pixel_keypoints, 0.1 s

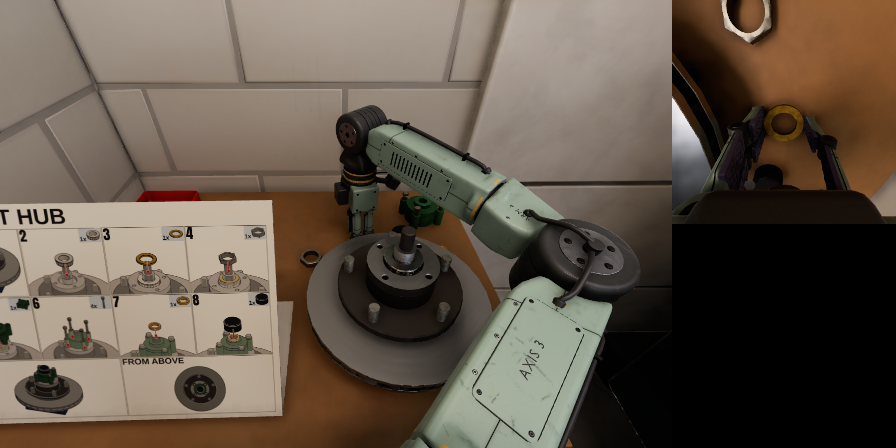R 46 23 701, 0 77 64, -27 -62 74, 50. Base. Camera 489, 0 -76 -65

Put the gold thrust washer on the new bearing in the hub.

R523419454524503465517479454 B500500500
